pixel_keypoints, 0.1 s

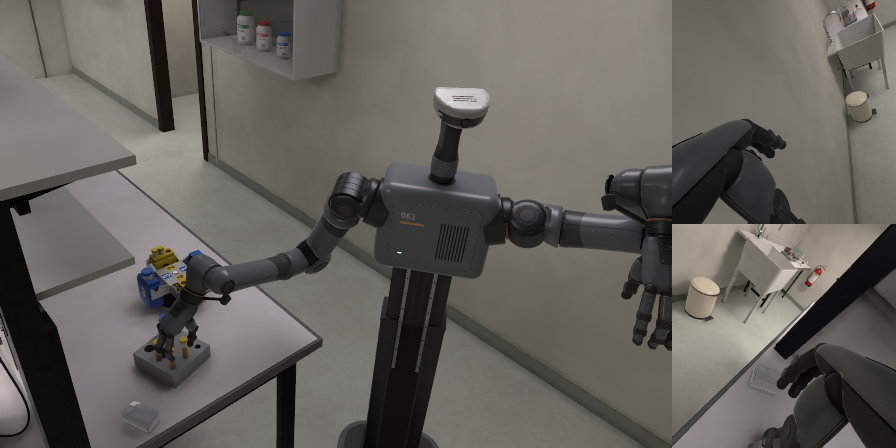R -411 328 1423, -8 84 54, -65 37 -67, 47, tips 16 15 123, 26 78 125, 6 79 125, -13 40 66. L 508 153 912, -6 85 53, 19 -51 84, 96, tips 17 13 122, 29 -106 123, 6 -107 125, -18 -107 121. Base. Camera 1238, 6 -85 -53

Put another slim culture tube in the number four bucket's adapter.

R341633500354675498334693502t500500500i500500500m500500500r500500500 L823546501787601501806667501 B532499450
